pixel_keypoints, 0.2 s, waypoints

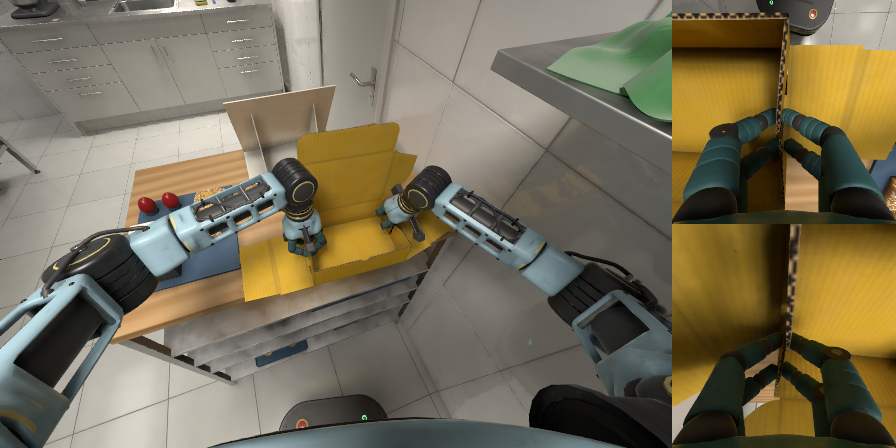R 146 -16 718, -16 25 96, -92 32 -23, 0, tips 18 -6 130, 19 6 131, -19 1 129, -19 -12 125. L -76 57 650, 0 61 79, -95 24 -19, 0, tips 19 3 130, 19 -11 130, -19 -9 128, -19 7 128. Base. Head -6 52. Camera 1511, 0 -61 -79

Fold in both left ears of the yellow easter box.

R555477488543493492534499489t500522488i501463470m500485492r500524485 L447496478451543481459539482t500492496i500509496m500506497r500490496 B500500500
